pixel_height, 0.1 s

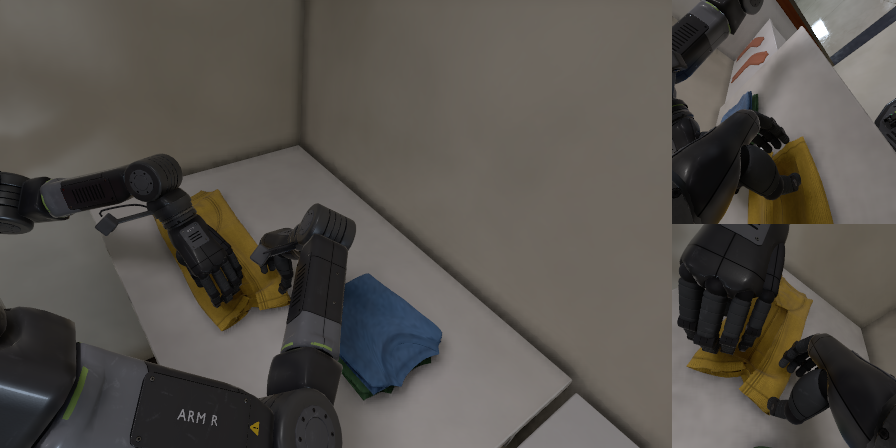R -68 624 580, -9 100 -1, -57 -4 82, 45, tips 15 17 124, 21 77 125, 4 77 125, -13 77 122, -27 79 110. L -181 618 533, 12 99 5, -71 5 70, 44, tips 15 -17 124, 21 -77 126, 4 -77 125, -13 -77 122, -28 -79 110. Base. Camera 682, 5 64 77, 100 -8 0

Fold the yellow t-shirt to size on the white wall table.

R274278052500500500501t500499500i500500500m500500500r500500500l500500500 L214294056503511502501t500500500i500500500m500501500r500500500l500500500 B500500500
